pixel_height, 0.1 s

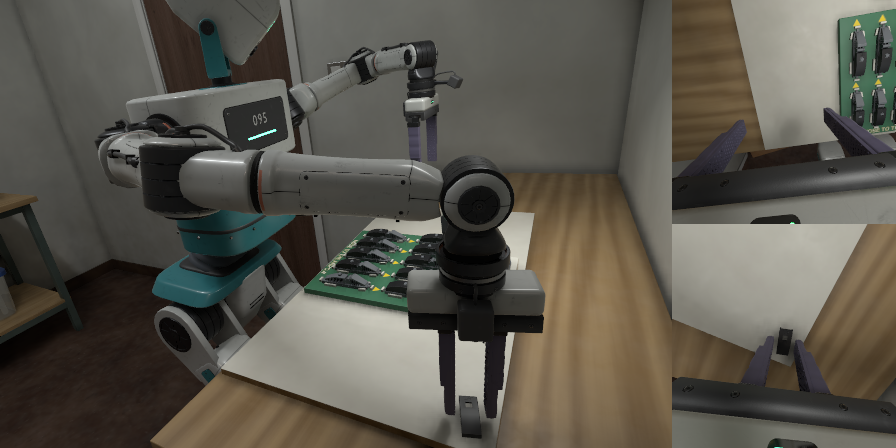R 112 384 351, -1 100 0, 98 1 -20, 34. L 200 262 1003, 0 100 0, -47 0 -88, 128. Base. Camera 426, -5 37 93, 99 12 0

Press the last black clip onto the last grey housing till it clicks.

R469407031500500500500 L424162164500500500501 B500500500
